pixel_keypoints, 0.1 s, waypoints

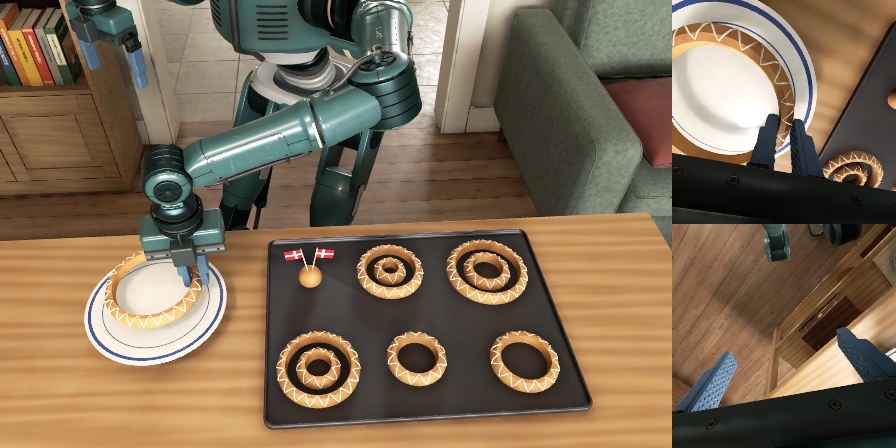R -394 -276 1046, 0 69 72, 86 37 -36, 110. L -216 81 896, 0 69 72, 99 -12 11, 15. Base. Camera 802, 0 -69 -72

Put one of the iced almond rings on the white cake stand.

R262175500 L345503509369582508350585508 B500500500
